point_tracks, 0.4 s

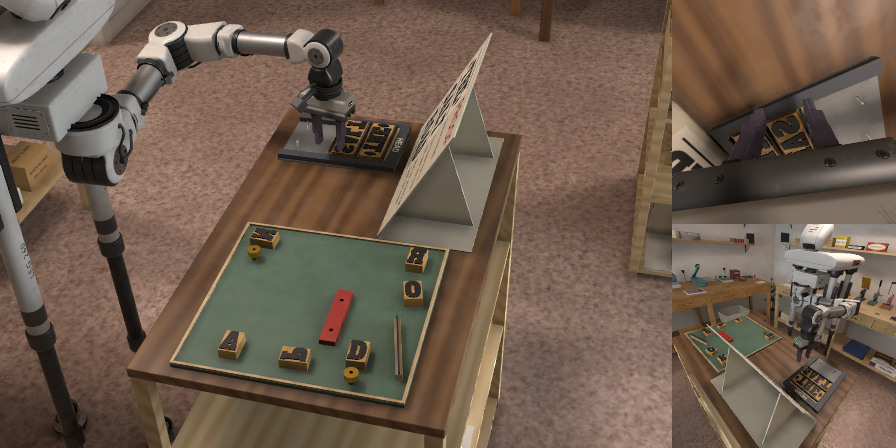R -13 -182 2114, 5 79 62, -88 -26 41, 43. Base. Camera 1226, -5 -79 -61
0: (325.6, 91.8, 2.040)
1: (341.6, 142.8, 2.101)
2: (316.3, 136.3, 2.127)
base: (0.000, 0.000, 0.000)

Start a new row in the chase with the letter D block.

0: (331.1, 126.1, 1.932)
1: (348.2, 182.9, 1.982)
2: (320.5, 168.0, 2.029)
